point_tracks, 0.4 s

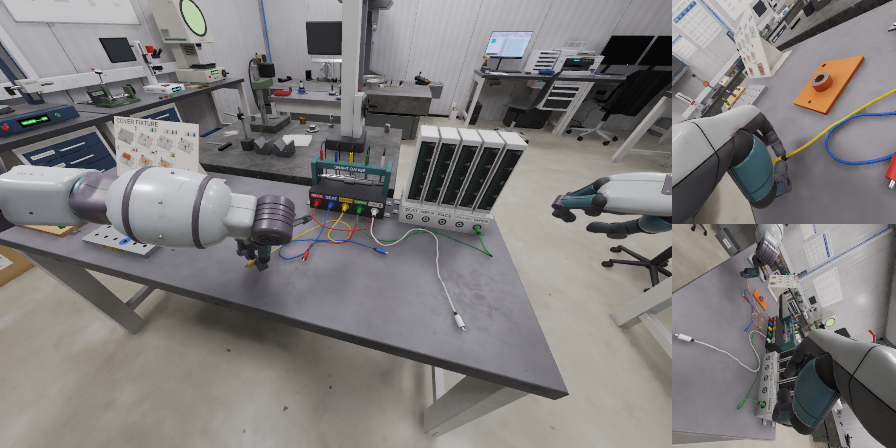R 465 -3 431, 12 31 94, -85 -46 26, 10, tips 25 37 134, 26 80 135, 9 54 93. L -233 113 646, -14 81 57, 77 45 -46, 0, tips 22 -45 132, 27 -71 135, 9 -54 85. Base. Camera 534, 0 -76 -65
0: (652.3, 194.6, 0.317)
1: (585.5, 224.9, 0.427)
2: (568.0, 217.9, 0.434)
3: (0.025, 0.037, 0.134)
4: (0.026, 0.080, 0.135)
5: (0.009, 0.054, 0.093)
10: (251.3, 229.2, 0.578)
11: (256.3, 264.2, 0.641)
12: (252.1, 260.5, 0.650)
13: (0.022, -0.045, 0.132)
14: (0.027, -0.071, 0.135)
15: (0.009, -0.054, 0.085)
base: (0.000, 0.000, 0.000)

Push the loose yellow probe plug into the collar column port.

0: (652.8, 194.8, 0.317)
1: (585.8, 225.1, 0.426)
2: (568.3, 218.1, 0.434)
10: (272.4, 201.5, 0.522)
11: (273.1, 241.5, 0.589)
12: (270.6, 236.6, 0.601)
13: (0.027, -0.057, 0.126)
14: (0.030, -0.058, 0.127)
15: (0.009, -0.055, 0.079)
